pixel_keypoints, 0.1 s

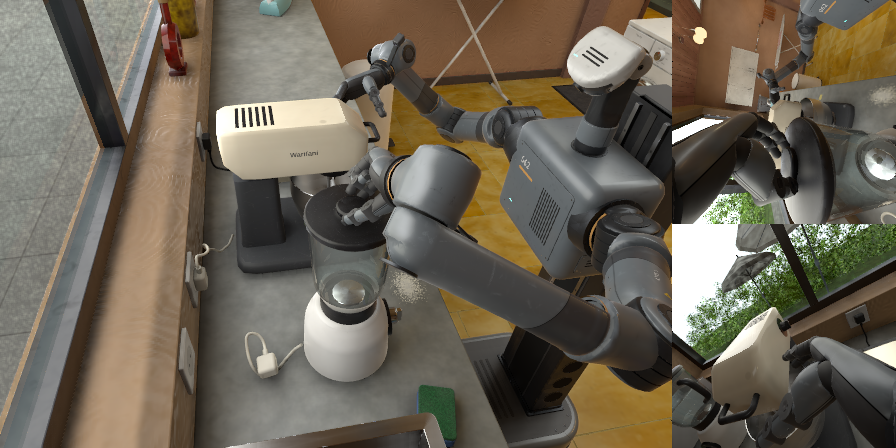R 48 -259 1093, -2 90 -43, -100 1 8, 96, tips 17 -13 122, 29 106 123, 6 107 125, -18 107 121. L 30 -28 694, -59 41 69, -23 73 -64, 41, tips 14 -20 123, 26 -78 125, 6 -76 125, -14 -43 56. Camera 829, 1 -74 -67

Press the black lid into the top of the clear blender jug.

R519276498543334498494336499 L569429514513505519518473505t507456482i498526493m500522491r500499499
